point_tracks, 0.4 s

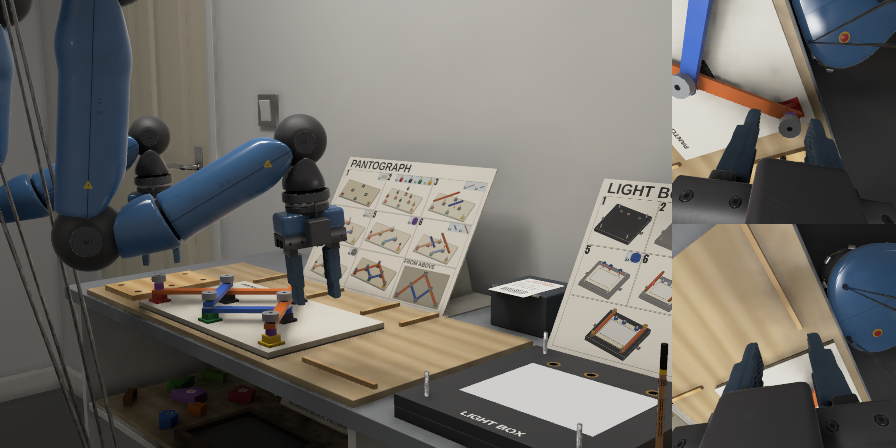R -29 100 1210, 10 98 19, -92 16 -36, 45. L -324 61 1531, 6 98 17, -99 9 -12, 45. Base. Camera 1248, -1 -99 -16
0: (306.8, 210.9, 1.188)
1: (335.5, 286.9, 1.222)
2: (294.4, 295.2, 1.199)
10: (153.9, 191.8, 1.511)
11: (142.7, 257.3, 1.528)
12: (178.2, 254.1, 1.535)
base: (0.000, 0.000, 0.000)

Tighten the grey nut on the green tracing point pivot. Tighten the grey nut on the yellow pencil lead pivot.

0: (307.1, 210.4, 1.188)
1: (335.8, 286.5, 1.222)
2: (294.8, 294.8, 1.198)
10: (129.9, 184.5, 1.574)
11: (120.9, 248.9, 1.577)
12: (151.7, 242.7, 1.617)
